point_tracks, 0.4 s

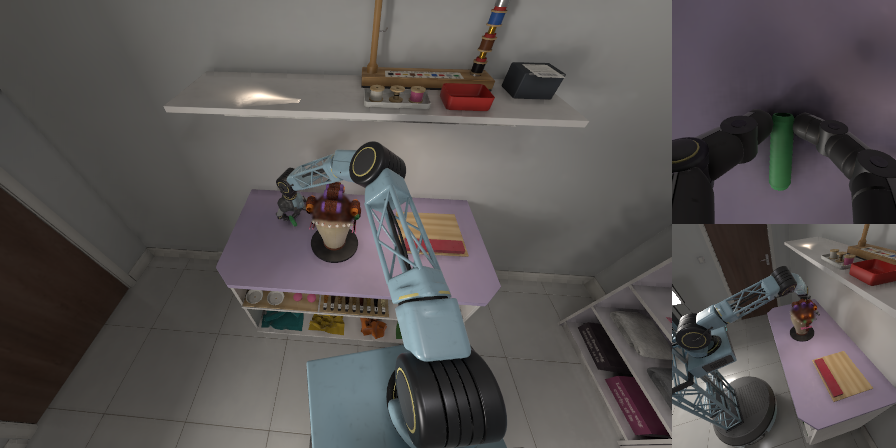R -226 -40 1263, -14 48 86, 86 -37 34, 15, tips 0 -21 176, 30 124 158, 0 17 178, -30 124 158. Base. Camera 938, 0 -67 -74
0: (289.4, 201.7, 1.159)
1: (286.5, 216.3, 1.257)
2: (293.1, 213.7, 1.269)
3: (0.000, -0.021, 0.176)
4: (0.030, 0.124, 0.158)
5: (0.000, 0.017, 0.178)
6: (-0.030, 0.124, 0.158)
base: (0.000, 0.000, 0.000)

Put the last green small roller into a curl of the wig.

0: (288.5, 199.0, 1.145)
1: (287.5, 213.3, 1.246)
2: (291.3, 211.8, 1.253)
3: (0.000, -0.011, 0.172)
4: (0.030, 0.111, 0.168)
5: (0.000, 0.002, 0.172)
6: (-0.030, 0.111, 0.168)
